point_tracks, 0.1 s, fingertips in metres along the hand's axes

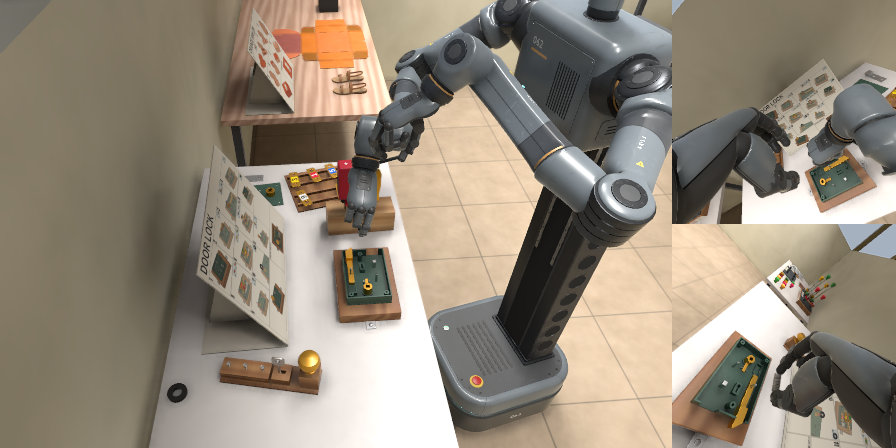R 55 3 1194, -19 73 66, -5 66 -75, 12, tips 17 27 123, 25 67 125, 6 44 69, -13 41 62. L 122 -153 1008, 0 73 69, 99 -9 9, 39, tips 17 -19 123, 26 -74 124, 6 -75 125, -13 -40 67. Base. Camera 1005, -1 -73 -69
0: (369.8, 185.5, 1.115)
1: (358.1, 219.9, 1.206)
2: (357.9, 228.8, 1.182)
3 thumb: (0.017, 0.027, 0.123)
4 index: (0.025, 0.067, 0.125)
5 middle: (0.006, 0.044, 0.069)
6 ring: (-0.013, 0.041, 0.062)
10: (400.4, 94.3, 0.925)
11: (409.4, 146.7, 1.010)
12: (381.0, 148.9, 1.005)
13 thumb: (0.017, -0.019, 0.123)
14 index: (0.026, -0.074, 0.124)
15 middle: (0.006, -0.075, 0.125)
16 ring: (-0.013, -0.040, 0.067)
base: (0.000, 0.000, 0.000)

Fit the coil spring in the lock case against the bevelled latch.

0: (368.0, 212.4, 1.109)
1: (354.5, 246.6, 1.195)
2: (354.1, 252.4, 1.179)
3 thumb: (0.018, 0.030, 0.122)
4 index: (0.025, 0.063, 0.124)
10: (400.6, 94.1, 0.925)
11: (409.7, 146.5, 1.010)
12: (381.1, 148.7, 1.005)
